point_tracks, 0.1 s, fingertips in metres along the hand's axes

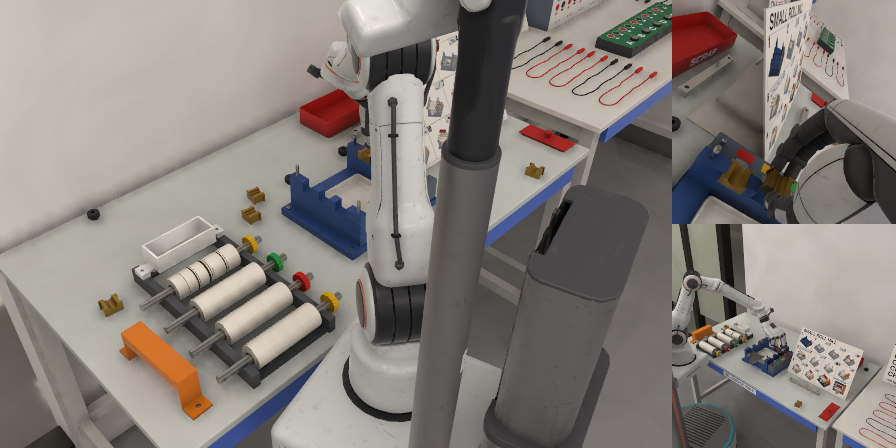R 110 -177 1536, 3 76 65, 71 -47 52, 24, tips 22 45 175, 33 90 177, 9 90 177, -14 60 80, -31 59 73. Base. Camera 1762, 0 -78 -63
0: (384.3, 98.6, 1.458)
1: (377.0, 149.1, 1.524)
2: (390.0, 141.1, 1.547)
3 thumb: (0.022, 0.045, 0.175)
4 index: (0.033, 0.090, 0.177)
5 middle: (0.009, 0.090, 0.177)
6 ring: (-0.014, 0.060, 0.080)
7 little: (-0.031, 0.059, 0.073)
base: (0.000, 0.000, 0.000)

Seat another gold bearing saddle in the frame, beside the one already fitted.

0: (384.6, 99.7, 1.459)
1: (379.5, 148.9, 1.529)
2: (388.1, 143.6, 1.544)
3 thumb: (0.022, 0.059, 0.171)
4 index: (0.032, 0.084, 0.176)
5 middle: (0.009, 0.082, 0.174)
6 ring: (-0.014, 0.061, 0.079)
7 little: (-0.030, 0.059, 0.073)
